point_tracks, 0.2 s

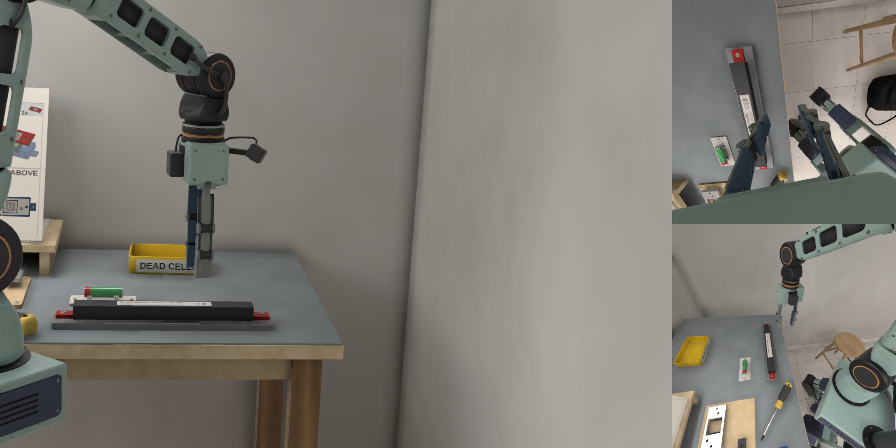R -209 52 1706, -6 98 21, 32 22 -92, 52. Base. Camera 566, 6 -97 -22
0: (200.4, 179.9, 1.681)
1: (192.8, 251.7, 1.739)
2: (202.7, 263.4, 1.673)
base: (0.000, 0.000, 0.000)

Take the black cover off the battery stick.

0: (183.8, 179.5, 1.719)
1: (178.8, 249.5, 1.779)
2: (183.0, 261.2, 1.710)
